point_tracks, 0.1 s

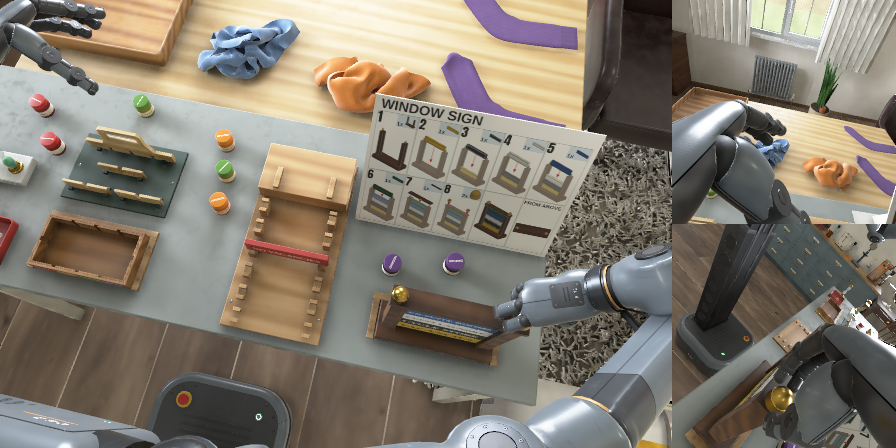R 298 152 778, 0 36 93, -100 3 -2, 32, tips 17 22 123, 26 71 125, 6 71 124, -13 42 60. L -333 -235 672, 74 16 66, 14 91 -39, 96, tips 17 13 122, 29 -106 123, 6 -107 125, -18 -107 121. Base. Camera 1858, 0 -36 -93
0: (557.3, 304.4, 0.666)
1: (541.5, 319.7, 0.778)
2: (508.5, 320.7, 0.777)
3: (0.017, 0.022, 0.123)
4: (0.026, 0.071, 0.125)
5: (0.006, 0.071, 0.124)
6: (-0.013, 0.042, 0.060)
10: (-17.5, 9.5, 0.593)
11: (86.9, 83.6, 0.649)
12: (91.2, 16.9, 0.694)
13: (0.017, 0.013, 0.122)
14: (0.029, -0.106, 0.123)
15: (0.006, -0.107, 0.125)
16: (-0.018, -0.107, 0.121)
base: (0.000, 0.000, 0.000)

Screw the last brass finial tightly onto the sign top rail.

0: (557.5, 303.4, 0.665)
1: (539.3, 312.1, 0.782)
2: (511.1, 328.2, 0.772)
3: (0.017, 0.021, 0.123)
4: (0.025, 0.072, 0.125)
5: (0.006, 0.072, 0.124)
6: (-0.013, 0.041, 0.065)
10: (-18.8, 9.8, 0.592)
11: (85.8, 83.9, 0.648)
12: (90.3, 17.1, 0.693)
